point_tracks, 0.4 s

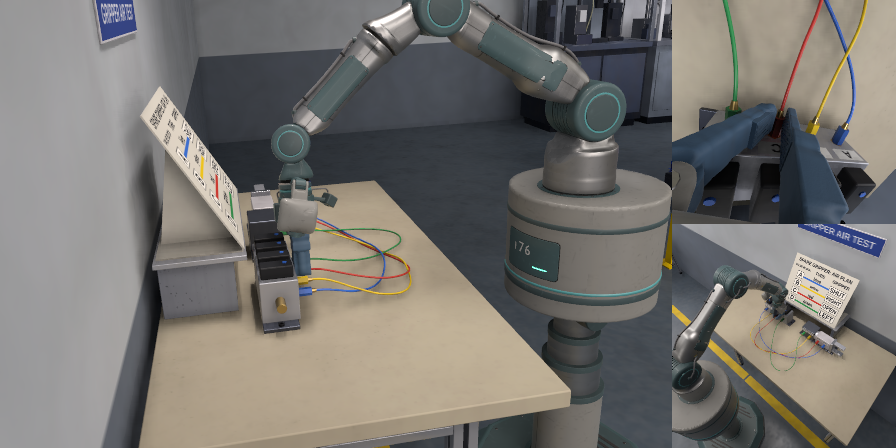R -67 90 1250, 8 99 14, 17 12 -98, 12. Base. Camera 554, -4 -94 -33
0: (296.1, 208.3, 1.234)
1: (300.5, 266.7, 1.266)
2: (302.4, 269.7, 1.235)
base: (0.000, 0.000, 0.000)

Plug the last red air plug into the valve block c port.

0: (297.7, 208.5, 1.235)
1: (301.9, 267.4, 1.261)
2: (303.1, 269.3, 1.242)
